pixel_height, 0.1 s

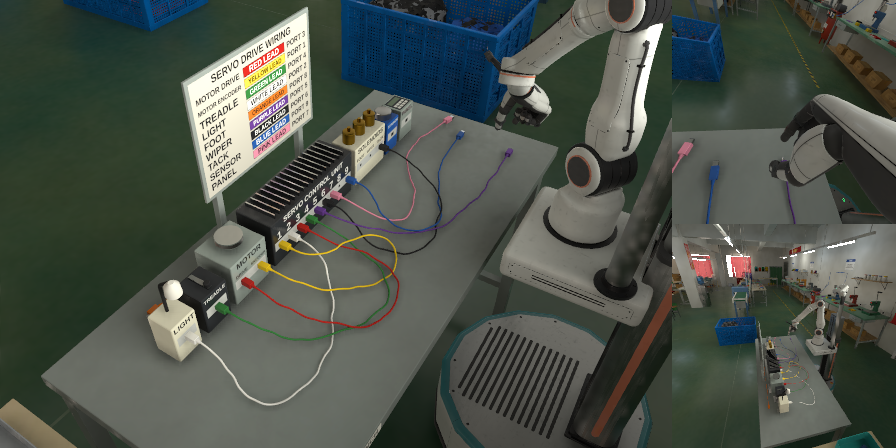R 501 992 1528, -21 94 26, 87 6 49, 25, tips 21 34 177, 22 100 178, 9 61 105, -14 57 94, -31 55 85. Base. Camera 1095, -1 67 74, 100 1 0

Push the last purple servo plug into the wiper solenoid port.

R508122102498517499499i500500500m500500500r500500500l501500500
